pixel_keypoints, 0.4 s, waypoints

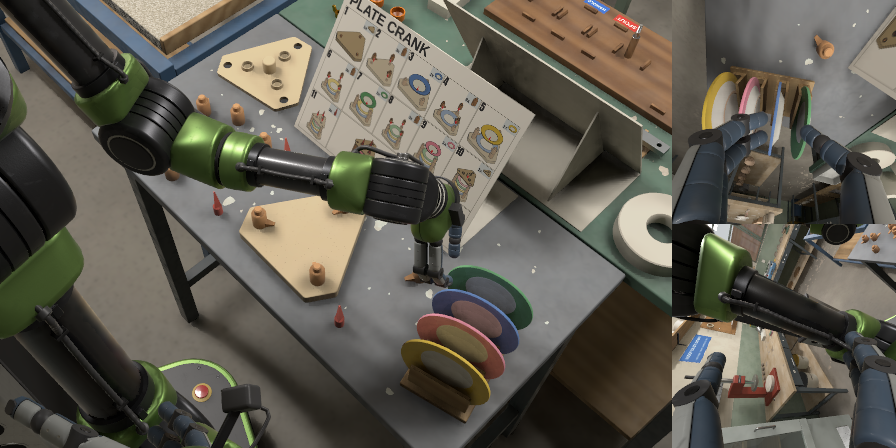R -188 159 612, -76 -30 58, 51 28 81, 126, tips 0 -75 146, 12 74 147, -12 74 147. L 166 58 1134, 26 67 70, 48 -71 51, 35, tips 0 26 145, 12 -26 147, -12 -25 147. Base. Camera 2019, 0 -55 -84

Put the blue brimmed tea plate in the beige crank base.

R365882500194780500331800500 L605495490630562484614598487t500500500i500500500m500500500 B500500500
